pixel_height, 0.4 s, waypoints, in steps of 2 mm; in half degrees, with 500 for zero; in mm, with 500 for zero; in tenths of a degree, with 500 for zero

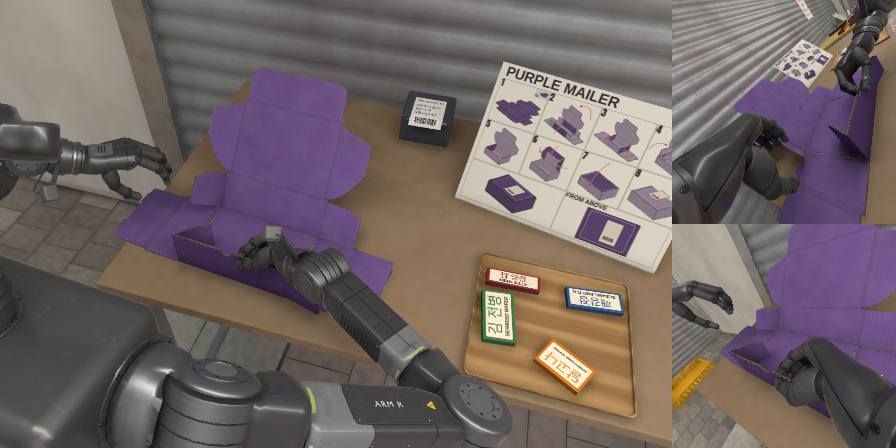R -170 806 644, -80 60 5, 11 7 99, 0, tips 18 42 122, 22 55 124, 4 54 123, -11 50 120, -27 55 109. L -356 746 785, 40 90 18, -85 43 -30, 52, tips 14 -12 123, 22 -79 126, 4 -79 125, -12 -80 122, -28 -82 110. Base. Camera 1651, 0 74 68, 100 -1 0

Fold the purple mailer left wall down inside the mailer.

R241264419499500500500t496531482i498481490m500496498r500498498l500500500 L120201447505468489499t501499501i500500500m500500500r500500500l500500500 B500500500
